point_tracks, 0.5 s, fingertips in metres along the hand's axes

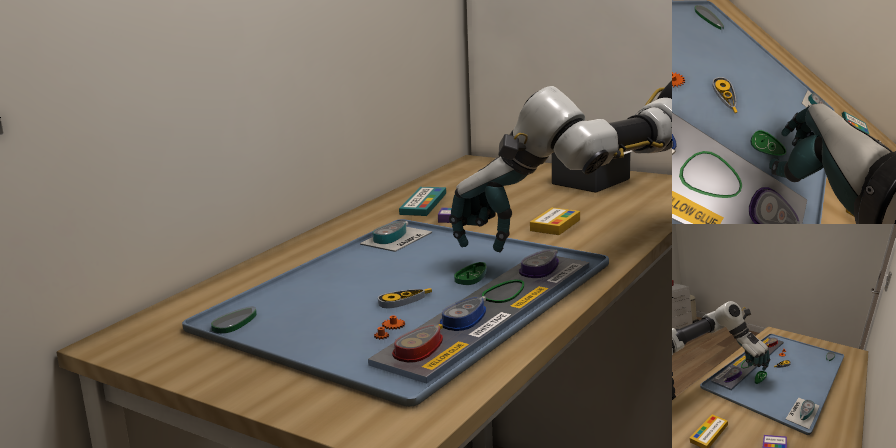R 224 26 1410, 5 96 26, -82 -11 56, 27, tips 15 18 124, 15 76 125, 6 44 73, -10 40 65, -21 39 59. Base. Camera 546, -8 -95 -31
0: (479.1, 163.9, 1.378)
1: (493.4, 241.8, 1.397)
2: (466.0, 238.1, 1.423)
3 thumb: (0.015, 0.018, 0.124)
4 index: (0.015, 0.076, 0.125)
5 middle: (0.006, 0.044, 0.073)
6 ring: (-0.010, 0.040, 0.065)
7 little: (-0.021, 0.039, 0.059)
base: (0.000, 0.000, 0.000)

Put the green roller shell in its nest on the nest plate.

0: (465.4, 168.5, 1.371)
1: (482.9, 245.2, 1.395)
2: (453.6, 241.5, 1.422)
3 thumb: (0.015, 0.016, 0.124)
4 index: (0.015, 0.077, 0.125)
5 middle: (0.006, 0.044, 0.074)
6 ring: (-0.010, 0.040, 0.066)
7 little: (-0.021, 0.039, 0.060)
